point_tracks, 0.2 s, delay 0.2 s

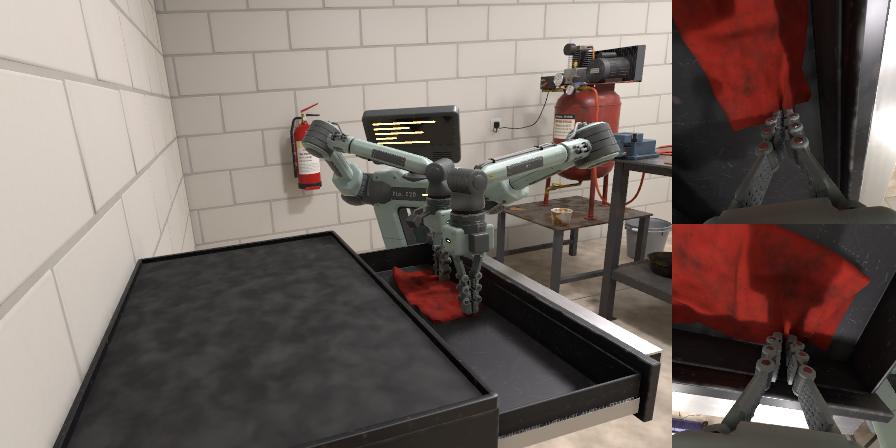R 253 115 1048, 9 96 28, -27 -25 93, 7. L 265 158 872, 9 97 21, 96 -14 24, 2. Camera 1291, -7 -96 -28
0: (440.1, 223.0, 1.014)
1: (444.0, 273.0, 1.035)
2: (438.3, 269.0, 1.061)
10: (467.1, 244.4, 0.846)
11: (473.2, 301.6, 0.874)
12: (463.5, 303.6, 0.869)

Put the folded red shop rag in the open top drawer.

0: (439.2, 218.1, 1.006)
1: (441.9, 268.0, 1.032)
2: (436.7, 264.0, 1.055)
10: (467.1, 244.5, 0.846)
11: (472.9, 301.7, 0.874)
12: (463.9, 303.6, 0.869)
